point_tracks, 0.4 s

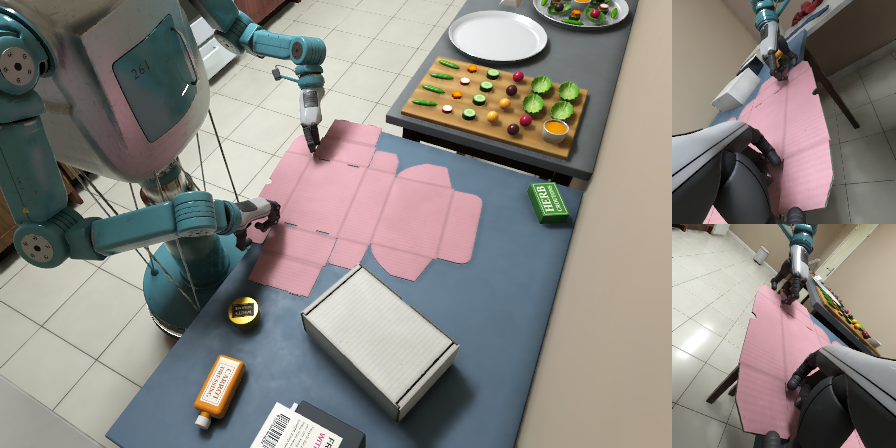R -162 21 997, 11 57 81, 69 -63 35, 34, tips 15 12 110, 16 79 110, 6 44 74. L -61 -205 1169, 7 68 73, -9 -72 69, 34, tips 15 -12 109, 16 -80 110, 6 -44 74. Base. Camera 790, -5 -62 -78
0: (246.2, 198.7, 0.900)
1: (251.5, 240.7, 0.988)
2: (270.0, 224.9, 1.007)
3: (0.015, 0.012, 0.110)
4: (0.016, 0.079, 0.110)
5: (0.006, 0.044, 0.074)
10: (306.1, 101.8, 1.082)
11: (310.7, 136.6, 1.188)
12: (311.9, 149.4, 1.151)
13: (0.015, -0.012, 0.109)
14: (0.016, -0.080, 0.110)
15: (0.006, -0.044, 0.074)
base: (0.000, 0.000, 0.000)

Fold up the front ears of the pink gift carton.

0: (245.9, 192.6, 0.893)
1: (252.0, 234.7, 0.982)
2: (269.4, 220.0, 1.000)
3: (0.018, 0.016, 0.108)
4: (0.015, 0.080, 0.110)
5: (0.006, 0.043, 0.074)
10: (304.7, 98.3, 1.071)
11: (309.4, 134.3, 1.175)
12: (310.5, 146.2, 1.140)
13: (0.018, -0.016, 0.107)
15: (0.006, -0.044, 0.075)
